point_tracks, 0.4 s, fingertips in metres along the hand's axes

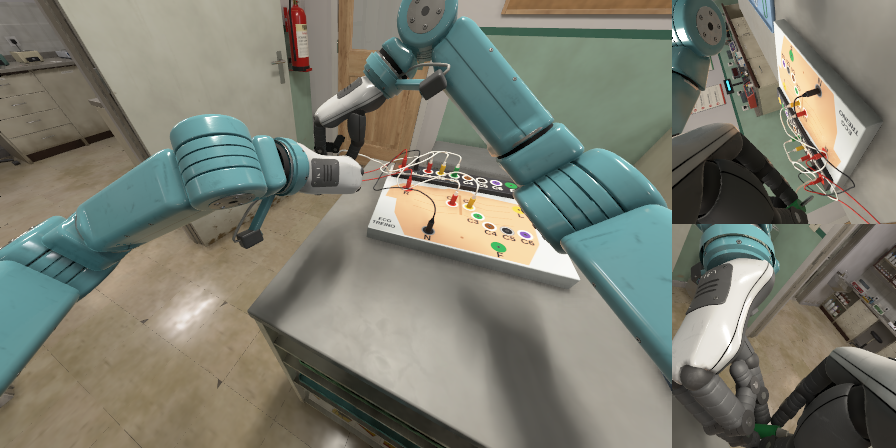R 1 -105 402, -5 73 68, -100 -6 -1, 3, tips 15 33 125, 16 60 126, 7 43 74. L -1 -83 399, 0 -23 97, -100 0 0, 0, tips 15 -36 125, 16 -58 126, 7 -45 63. Base. Head 0 43. Camera 388, 0 -73 -68
0: (339.8, 88.0, 0.320)
1: (341.9, 164.9, 0.402)
2: (328.9, 164.0, 0.401)
3 thumb: (0.015, 0.033, 0.125)
4 index: (0.016, 0.060, 0.126)
5 middle: (0.007, 0.043, 0.074)
10: (334.5, 179.1, 0.283)
11: (329.1, 176.7, 0.399)
12: (340.3, 176.7, 0.399)
13 thumb: (0.015, -0.036, 0.125)
14 index: (0.016, -0.058, 0.126)
15 middle: (0.007, -0.045, 0.063)
base: (0.000, 0.000, 0.000)
head: (0.001, 0.751)

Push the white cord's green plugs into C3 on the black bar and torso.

0: (339.8, 87.9, 0.320)
1: (340.9, 164.8, 0.402)
2: (329.8, 164.1, 0.401)
3 thumb: (0.016, 0.043, 0.122)
4 index: (0.017, 0.048, 0.123)
5 middle: (0.007, 0.043, 0.072)
10: (334.5, 179.2, 0.283)
11: (328.9, 176.7, 0.399)
12: (340.5, 176.7, 0.399)
13 thumb: (0.016, -0.046, 0.122)
14 index: (0.018, -0.046, 0.122)
head: (0.003, 0.749)
